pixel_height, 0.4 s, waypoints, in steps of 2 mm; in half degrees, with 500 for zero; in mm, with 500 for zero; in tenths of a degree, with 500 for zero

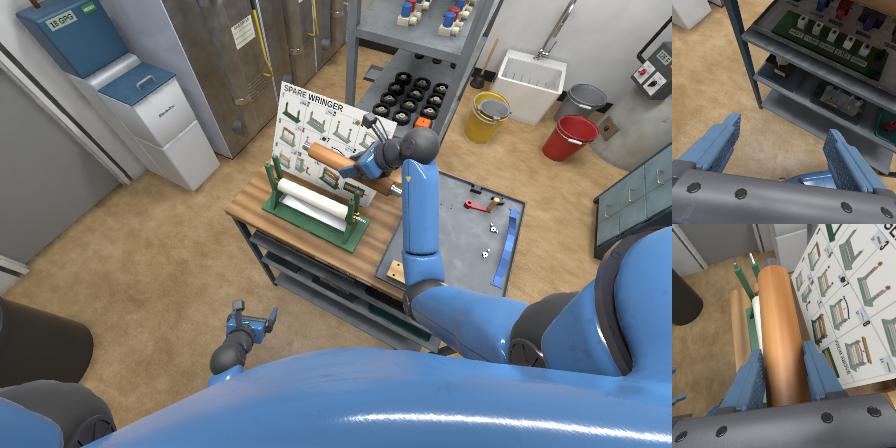R 36 553 504, -59 70 40, 56 0 83, 44. L -239 860 202, 2 74 67, 99 8 -11, 94. Base. Camera 1682, 0 86 51, 100 0 0

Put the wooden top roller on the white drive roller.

R314160569500490501490 L257310411 B500500500
